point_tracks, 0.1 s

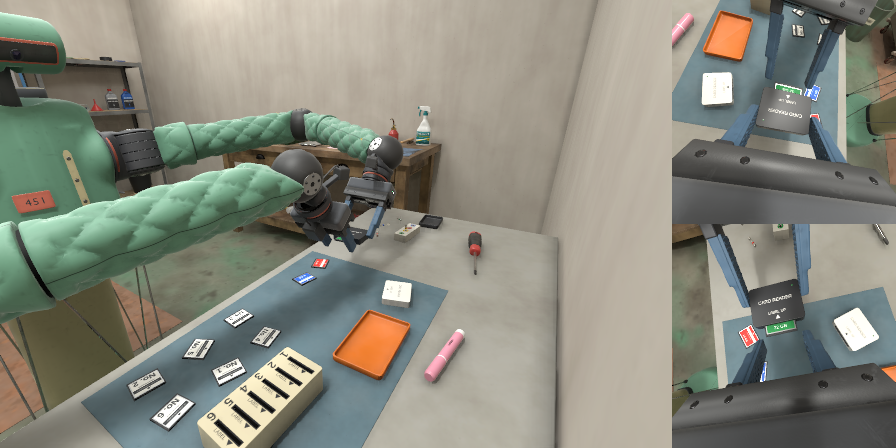R 6 40 689, 34 57 75, 84 17 -51, 52. L 45 12 746, -37 89 -26, -84 -20 51, 69. Camera 393, -1 -93 -38
0: (316.2, 207.6, 0.600)
1: (323.8, 238.5, 0.708)
2: (352.3, 245.1, 0.671)
10: (372.3, 183.3, 0.776)
11: (338.5, 224.1, 0.768)
12: (371.8, 232.1, 0.723)

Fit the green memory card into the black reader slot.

0: (318.1, 206.2, 0.604)
1: (325.4, 237.1, 0.711)
2: (353.8, 243.5, 0.675)
10: (372.3, 183.2, 0.776)
11: (340.2, 224.4, 0.766)
12: (370.0, 231.6, 0.725)
